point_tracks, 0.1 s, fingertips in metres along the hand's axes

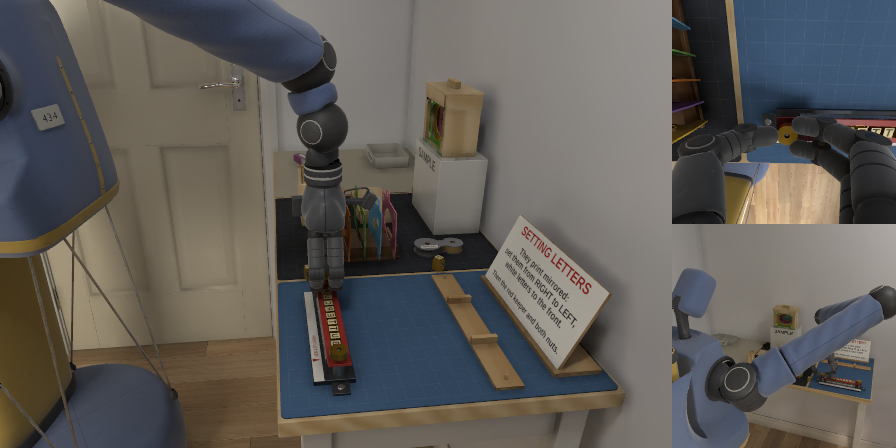R -20 95 864, 0 91 41, 8 41 -91, 13, tips 0 -18 157, 15 18 159, -15 18 159. Base. Camera 481, 0 -91 -41
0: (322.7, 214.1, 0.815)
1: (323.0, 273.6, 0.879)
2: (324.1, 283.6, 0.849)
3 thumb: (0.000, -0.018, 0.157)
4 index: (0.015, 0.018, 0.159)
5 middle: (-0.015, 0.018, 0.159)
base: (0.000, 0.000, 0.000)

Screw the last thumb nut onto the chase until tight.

0: (323.8, 214.1, 0.815)
1: (326.7, 275.8, 0.873)
2: (322.5, 281.4, 0.856)
3 thumb: (0.000, -0.014, 0.155)
4 index: (0.015, 0.014, 0.158)
5 middle: (-0.015, 0.015, 0.158)
